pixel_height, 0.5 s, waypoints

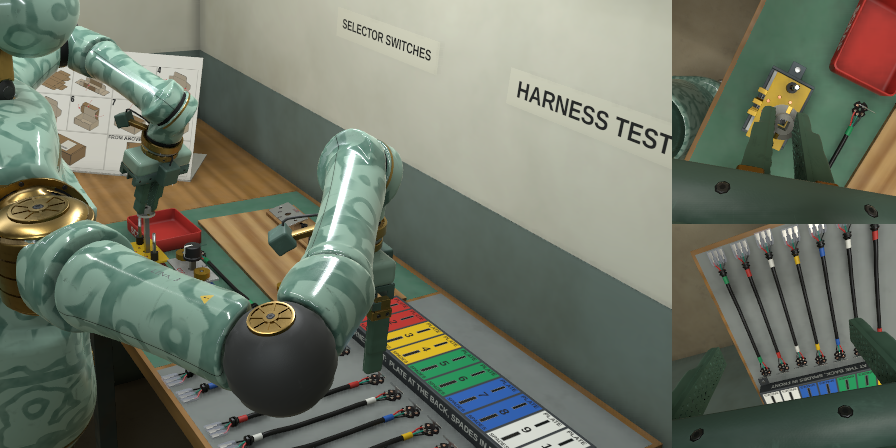R 46 530 853, 0 100 0, -48 0 87, 110. L -299 608 1379, -26 94 23, 68 1 73, 17. Base. Camera 764, 3 41 91, 100 -6 0

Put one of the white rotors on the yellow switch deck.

R345335233 L146228106499500499494 B500500500
